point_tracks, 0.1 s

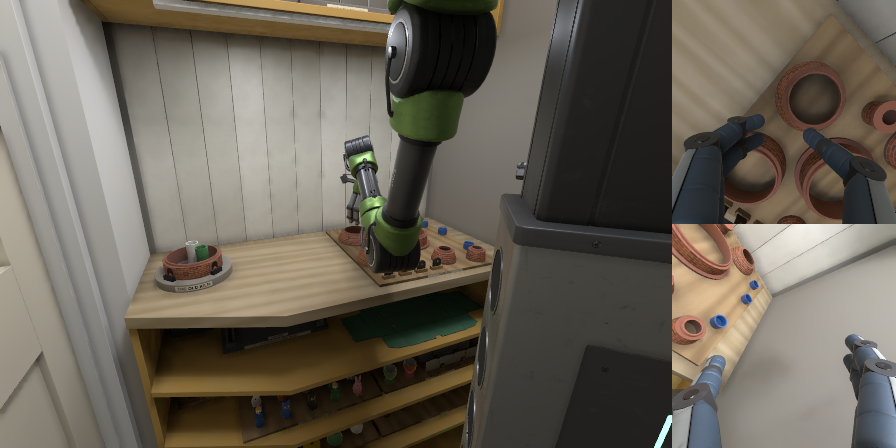R 503 -88 859, -3 3 100, 27 -96 4, 126, tips 0 -75 146, 12 74 147, -12 74 147. L 76 -23 1035, -13 92 38, 54 -26 80, 42, tips 0 30 145, 12 -29 147, -12 -29 147. Base. Camera 1239, 0 -95 -32
0: (549.5, 184.2, 0.739)
1: (511.5, 216.7, 0.856)
2: (524.5, 165.8, 0.862)
3: (0.000, -0.075, 0.146)
4: (0.012, 0.074, 0.147)
5: (-0.012, 0.074, 0.147)
10: (364.0, 181.1, 0.989)
11: (362.5, 214.0, 1.060)
12: (353.4, 218.4, 1.010)
13: (0.000, 0.030, 0.145)
14: (0.012, -0.029, 0.147)
15: (-0.012, -0.029, 0.147)
base: (0.000, 0.000, 0.000)

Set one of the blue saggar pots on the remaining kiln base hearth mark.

10: (384.4, 181.5, 1.010)
11: (381.4, 213.6, 1.081)
12: (372.8, 217.8, 1.033)
